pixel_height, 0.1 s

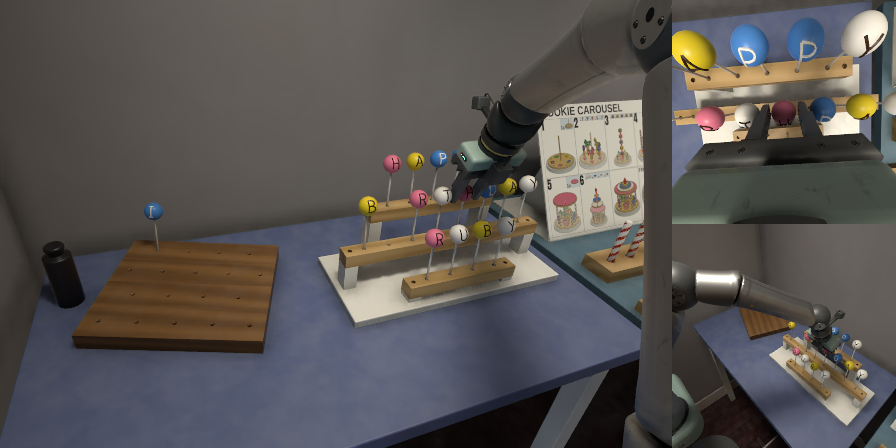R 266 365 723, -13 92 37, 93 -1 36, 39. Base. Camera 543, 3 52 85, 100 -6 0

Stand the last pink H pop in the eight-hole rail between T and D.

R464192180500500500500
